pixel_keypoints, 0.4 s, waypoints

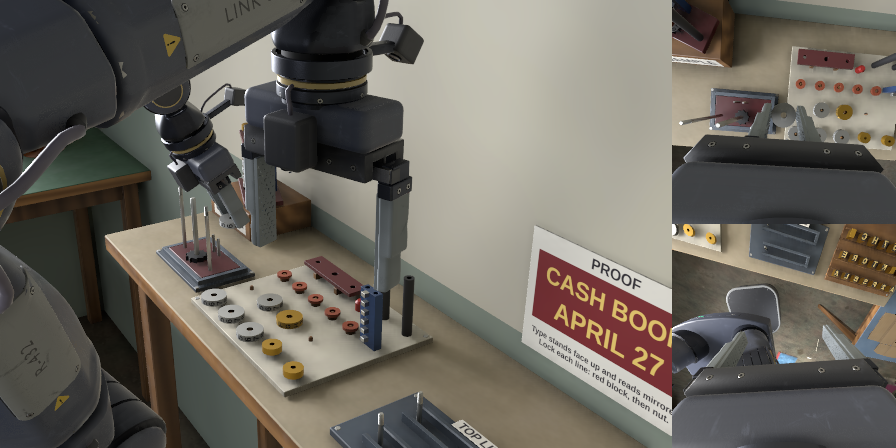R -11 19 616, -1 91 40, 78 26 -56, 110. L -148 -16 1160, 35 73 58, 55 35 -76, 35. Camera 567, 0 -91 -41

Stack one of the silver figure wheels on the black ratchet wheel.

R485306500423503500555573500 L329331526374437528360423521
